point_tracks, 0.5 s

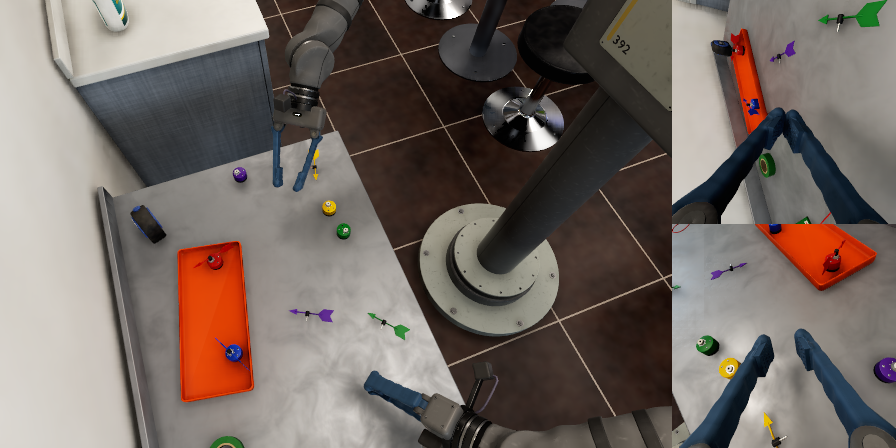R -100 -88 941, -19 95 23, -97 -22 11, 26. L 66 266 747, -71 -18 68, 44 64 63, 0. Camera 884, 1 -43 -90
0: (297.3, 123.6, 0.914)
1: (298.0, 183.5, 0.939)
2: (277.0, 178.9, 0.943)
10: (436.6, 417.4, 0.665)
11: (376.7, 385.3, 0.753)
12: (372.1, 380.3, 0.740)

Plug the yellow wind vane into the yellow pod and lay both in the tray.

0: (309.1, 109.2, 0.969)
1: (323.5, 164.4, 0.991)
2: (302.7, 165.8, 0.989)
10: (436.5, 417.5, 0.665)
11: (376.7, 385.4, 0.753)
12: (371.9, 380.4, 0.740)
